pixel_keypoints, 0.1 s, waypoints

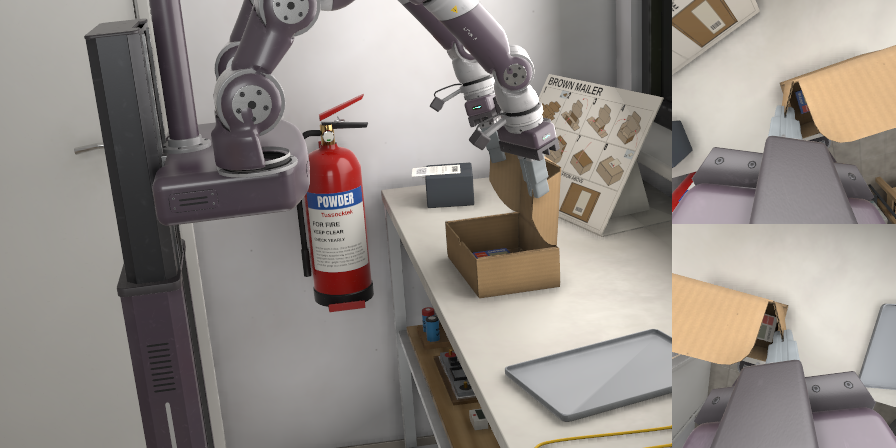R 349 -62 1683, 28 86 43, 54 23 -81, 2. L 320 -136 1925, 31 94 18, -36 29 -89, 2. Base. Camera 676, -10 -95 -30

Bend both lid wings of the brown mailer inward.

R683350504694442502700445504 L643310495660398498660395496 B500500500
